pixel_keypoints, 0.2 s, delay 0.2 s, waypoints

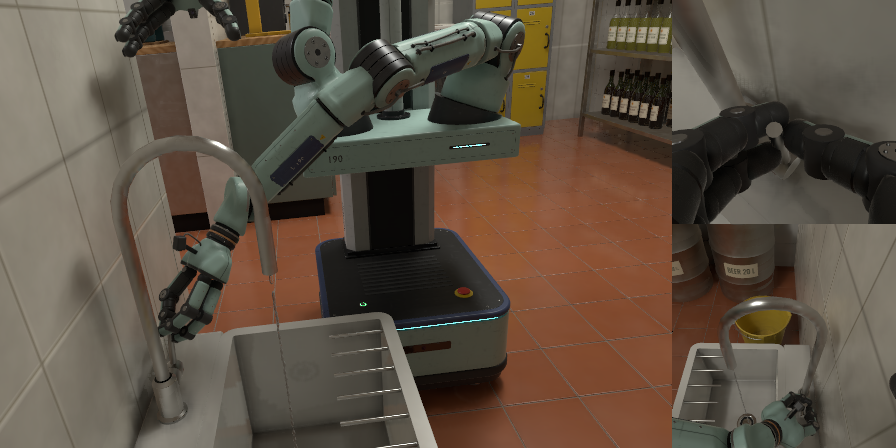R -266 -322 832, 8 83 -55, -100 9 -1, 152, tips 0 -92 177, 15 90 178, -15 90 178. L -305 191 897, -45 86 -24, -73 -20 66, 0, tips 0 10 175, 15 -5 177, -15 -13 176. Camera 957, -8 -92 -39

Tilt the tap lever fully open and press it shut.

R351158499394211500294225499 L357567498322652498327657498t500483492i500513492m500519494
